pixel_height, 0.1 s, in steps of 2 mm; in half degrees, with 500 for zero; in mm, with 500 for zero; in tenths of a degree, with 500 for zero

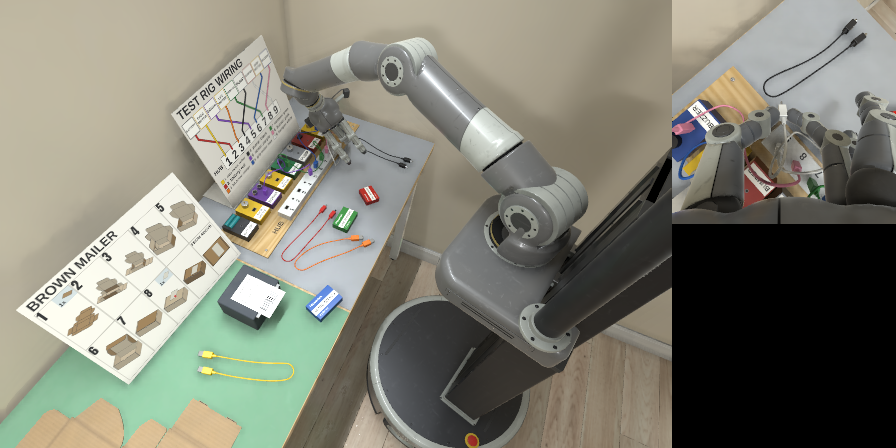R 31 908 1016, 50 85 17, 32 0 -95, 7, tips 0 -17 176, 30 100 174, 0 13 178, -30 101 173. Base. Camera 1777, 0 82 58, 100 0 0

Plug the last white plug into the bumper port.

R344130444496501511493t500514494i500503498m500478490r500502499 B500500500
